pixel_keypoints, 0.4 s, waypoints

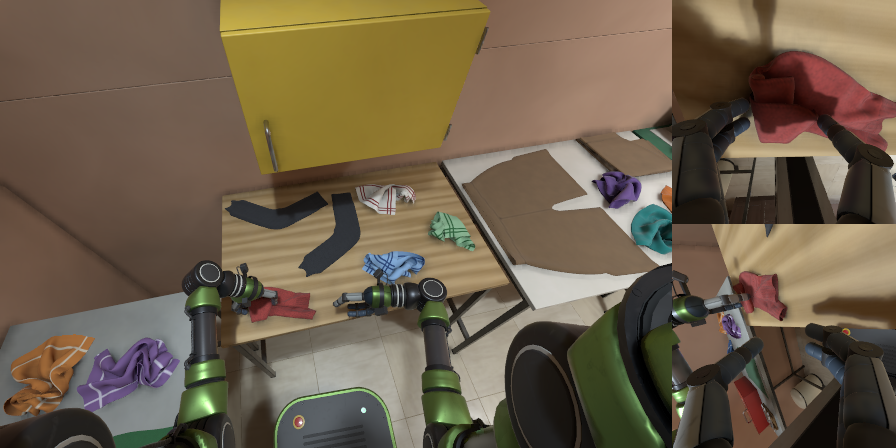R 27 237 827, -77 36 53, 64 46 62, 46, tips 0 -32 146, 12 31 147, -12 31 147. L -236 248 886, 8 57 82, 98 -20 5, 75, tips 0 46 146, 12 -46 146, -12 -46 146. Base. Head -9 54. Camera 1678, 0 -58 -81

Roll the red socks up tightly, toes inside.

R544607500502618503514625497t500500500i500501500m500500500 L409599510436616508409625511t500497500i500503500m500503500 B500500500 E500500
